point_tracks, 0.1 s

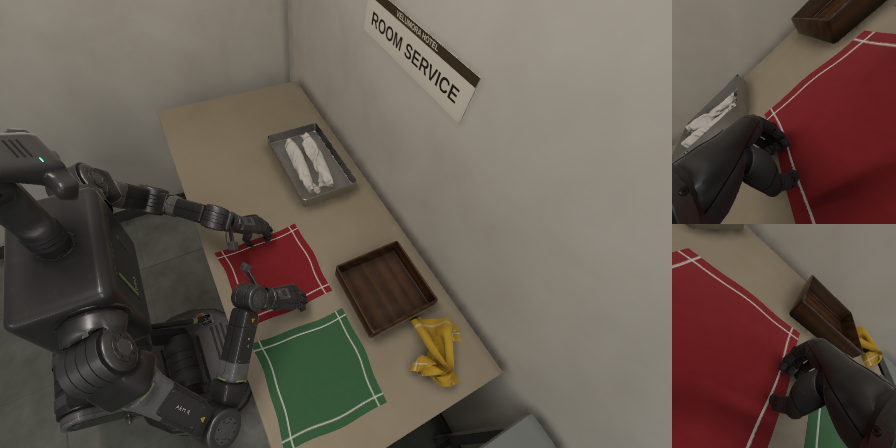R -154 253 1095, -7 56 83, 89 -34 30, 38, tips 15 20 125, 21 74 126, 4 73 125, -13 74 122, -28 76 109. L -274 62 1213, -5 55 84, -89 35 -28, 38, tips 15 -20 124, 21 -73 125, 4 -73 125, -13 -74 122, -28 -76 110. Base. Camera 1875, 8 -56 -82
0: (285.0, 286.9, 0.995)
1: (278.5, 305.6, 1.086)
2: (295.5, 298.3, 1.103)
3: (0.015, 0.020, 0.125)
4: (0.021, 0.074, 0.126)
5: (0.004, 0.073, 0.125)
6: (-0.013, 0.074, 0.122)
7: (-0.028, 0.076, 0.109)
10: (252.7, 221.9, 1.113)
11: (250.0, 243.4, 1.205)
12: (265.6, 237.5, 1.221)
13: (0.015, -0.020, 0.124)
14: (0.021, -0.073, 0.125)
15: (0.004, -0.073, 0.125)
16: (-0.013, -0.074, 0.122)
17: (-0.028, -0.076, 0.110)
base: (0.000, 0.000, 0.000)

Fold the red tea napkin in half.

0: (285.1, 287.3, 0.999)
1: (278.6, 306.0, 1.089)
2: (295.5, 298.7, 1.106)
3: (0.015, 0.021, 0.125)
5: (0.004, 0.074, 0.125)
7: (-0.028, 0.077, 0.109)
10: (252.6, 222.4, 1.116)
11: (250.1, 244.0, 1.208)
12: (265.8, 238.0, 1.224)
14: (0.021, -0.074, 0.125)
17: (-0.028, -0.077, 0.110)
